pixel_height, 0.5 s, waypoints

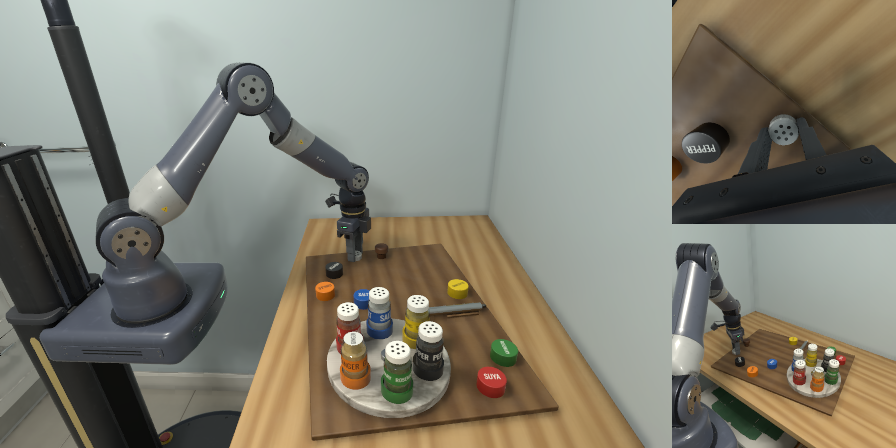R 22 530 921, 0 100 0, 47 0 89, 37. Base. Camera 556, -3 43 90, 100 6 0

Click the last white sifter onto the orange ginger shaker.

R354246055500500499487 B500500500
